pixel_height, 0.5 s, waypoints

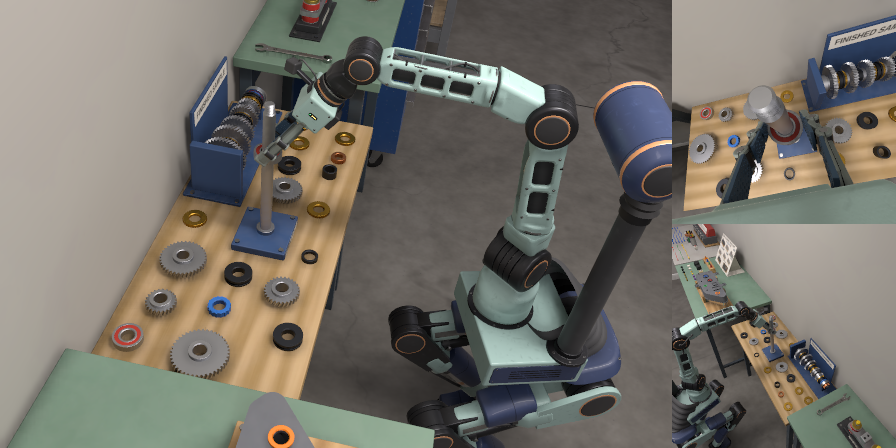R -52 885 1167, -58 81 10, 16 0 99, 56. Base. Camera 1136, 6 68 73, 100 -9 0

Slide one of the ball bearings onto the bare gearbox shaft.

R267196118500500500493 B500500500
